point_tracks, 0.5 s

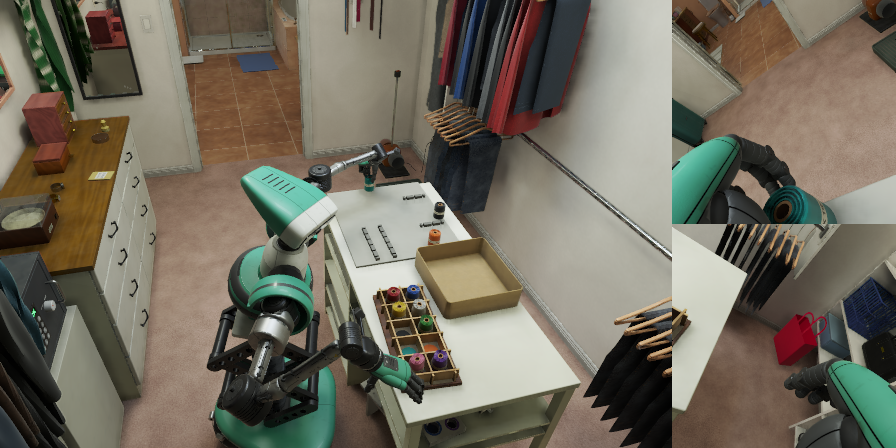R 136 398 1151, 0 80 60, 100 1 -1, 96, tips 15 -12 123, 21 106 124, 4 106 125, -13 107 122, -28 104 102. L 165 -224 2314, 0 80 60, 41 55 -73, 36, tips 15 -21 124, 24 -73 125, 7 -72 125, -10 -41 61, -21 -40 55. Base. Camera 1293, 0 -80 -60
0: (395.2, 356.5, 1.079)
1: (367.2, 387.5, 1.152)
2: (415.4, 388.4, 1.150)
3: (0.015, -0.012, 0.123)
4: (0.021, 0.106, 0.124)
5: (0.004, 0.106, 0.125)
6: (-0.013, 0.107, 0.122)
7: (-0.028, 0.104, 0.102)
10: (370.1, 154.9, 2.242)
11: (371.8, 179.7, 2.293)
12: (366.4, 174.1, 2.334)
13: (0.015, -0.021, 0.124)
14: (0.024, -0.073, 0.125)
15: (0.007, -0.072, 0.125)
16: (-0.010, -0.041, 0.061)
17: (-0.021, -0.040, 0.055)
base: (0.000, 0.000, 0.000)

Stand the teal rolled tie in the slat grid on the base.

0: (395.1, 356.6, 1.079)
1: (367.2, 387.6, 1.152)
2: (415.4, 388.5, 1.150)
10: (373.6, 150.8, 2.128)
11: (373.9, 176.9, 2.180)
12: (371.0, 171.2, 2.221)
13: (0.015, -0.024, 0.124)
14: (0.024, -0.071, 0.125)
15: (0.007, -0.069, 0.125)
16: (-0.010, -0.041, 0.063)
17: (-0.021, -0.040, 0.056)
